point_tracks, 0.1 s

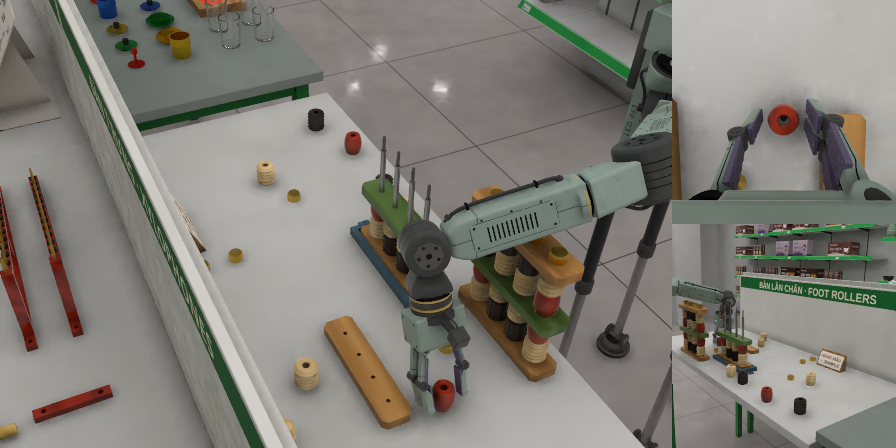R 167 262 1224, 16 93 35, -90 28 -33, 54. Base. Camera 1021, 0 -77 -64
0: (432.9, 322.3, 1.183)
1: (461.8, 381.6, 1.236)
2: (421.2, 398.0, 1.212)
base: (0.000, 0.000, 0.000)

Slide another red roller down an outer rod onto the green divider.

0: (433.0, 322.0, 1.183)
1: (450.9, 385.7, 1.230)
2: (432.2, 393.2, 1.219)
